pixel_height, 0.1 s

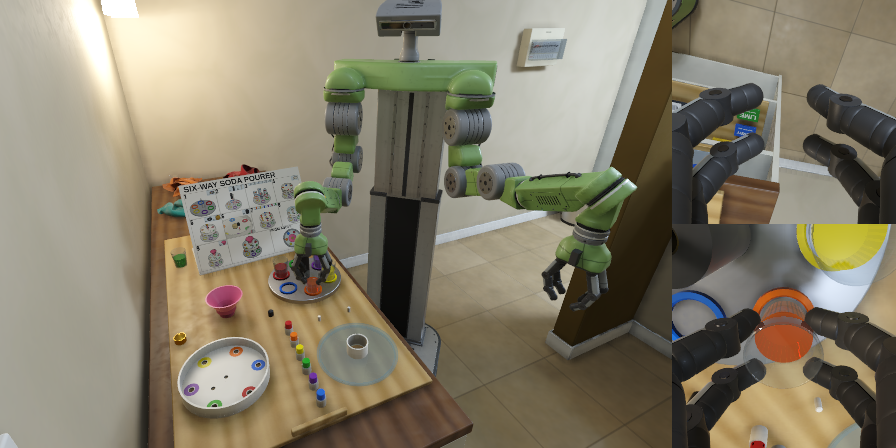R -77 640 894, -1 100 0, 99 1 -12, 26, tips 19 -21 146, 18 21 146, -18 20 146, -18 -21 146. L 510 527 651, 0 100 0, 59 0 -81, 26, tips 19 21 146, 18 -21 146, -18 -21 146, -18 22 146. Base. Camera 719, -1 46 89, 100 1 0

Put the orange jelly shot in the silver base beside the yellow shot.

R312276078500500500502t500499500i500501500m500501500r500499500 L567296192500500500501t500501500i500500500m500500500r500500500 B500500500
